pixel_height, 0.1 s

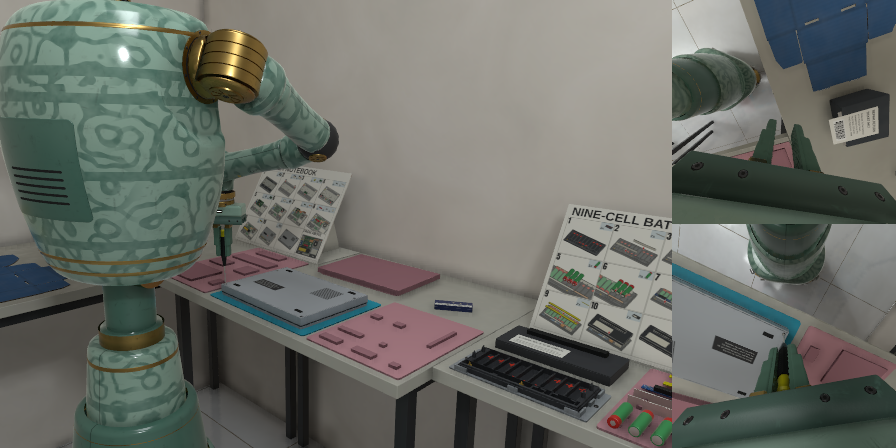R -279 388 1376, 1 100 0, -99 1 12, 12. L -641 307 1475, 0 100 1, -25 -1 97, 22. Base. Camera 506, 0 22 97, 100 -1 0

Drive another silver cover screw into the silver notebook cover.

R223250118501561500488 L092209199 B500500500
